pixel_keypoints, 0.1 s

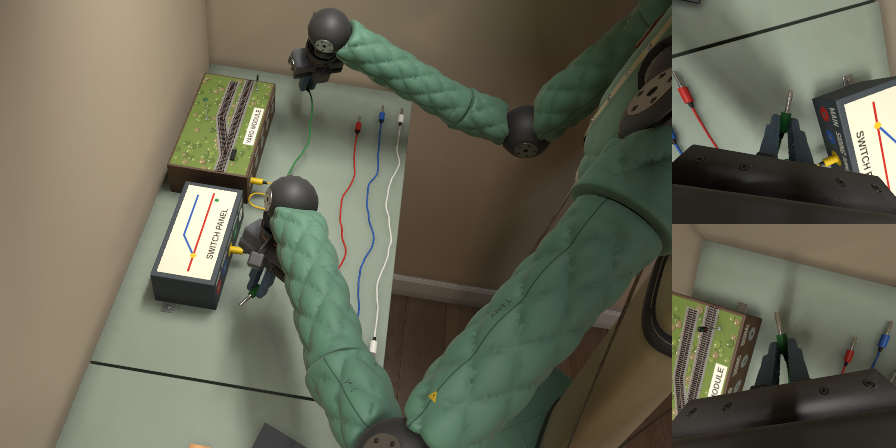R -65 -319 1626, -25 34 90, 92 -20 33, 13. L -142 115 1298, -33 73 60, -76 -58 28, 13. Camera 1174, 8 -63 -77

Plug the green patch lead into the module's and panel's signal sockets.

R488242498468290496475285495 L449493520425551523431564524
